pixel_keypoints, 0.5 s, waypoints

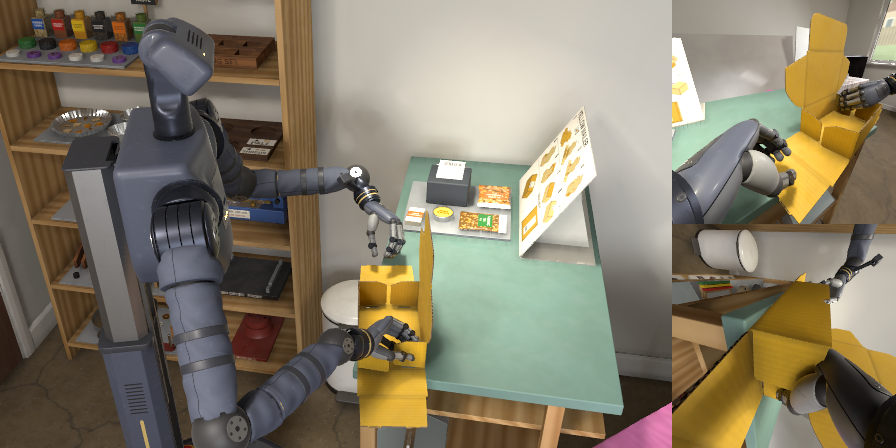R 153 280 1554, 84 46 30, 0 -54 84, 0, tips 11 39 124, 22 51 126, 4 50 123, -12 50 120, -28 50 110. L 115 71 1833, -12 98 -14, -87 -3 49, 20, tips 15 -30 124, 21 -64 125, 4 -64 125, -12 -65 122, -28 -67 109. Base. Camera 1951, -2 -84 -54

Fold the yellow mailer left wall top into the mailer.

R524669504570708502570695505t509537479i497476488m502493497r500498499l502498499 L539464516535534521547531513t500500500i500500500m500500500r500500500l500500500 B500500500
